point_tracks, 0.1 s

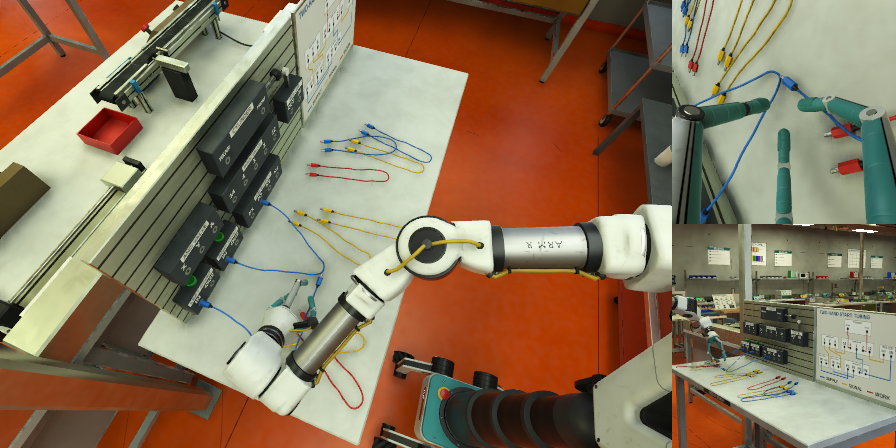R -85 176 860, 22 -25 94, -23 93 30, 36, tips 0 -25 200, 21 12 199, -21 12 200. Base. Camera 899, 2 -49 -87
0: (285.3, 315.2, 0.747)
1: (304.1, 281.9, 0.852)
2: (299.8, 300.6, 0.869)
3: (0.000, -0.025, 0.200)
4: (0.021, 0.012, 0.199)
5: (-0.021, 0.012, 0.200)
base: (0.000, 0.000, 0.000)

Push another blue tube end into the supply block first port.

0: (285.2, 318.1, 0.752)
1: (306.9, 285.8, 0.855)
2: (301.5, 303.9, 0.872)
